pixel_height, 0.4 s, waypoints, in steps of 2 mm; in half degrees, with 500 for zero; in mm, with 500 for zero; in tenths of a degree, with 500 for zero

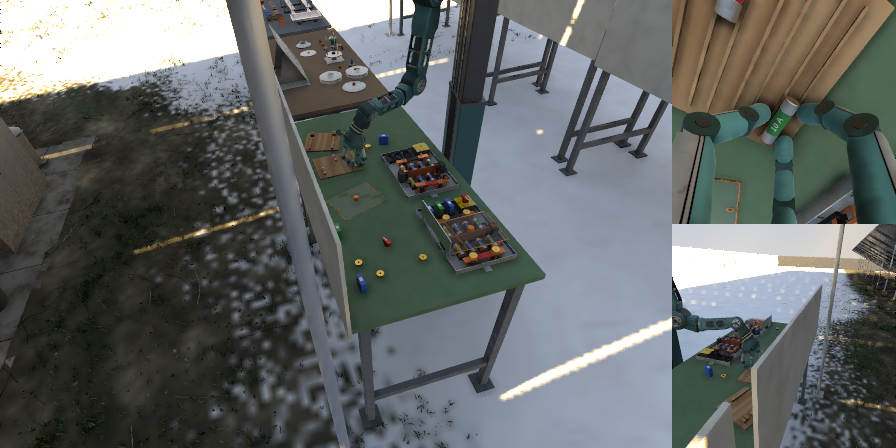R -4 1016 1458, 0 100 0, 96 0 27, 30, tips 0 -23 152, 20 11 152, -20 12 152. Base. Camera 1890, -6 69 72, 100 9 0

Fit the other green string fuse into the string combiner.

R355161436500500500492t500504500i496498500m504498500 B500500500
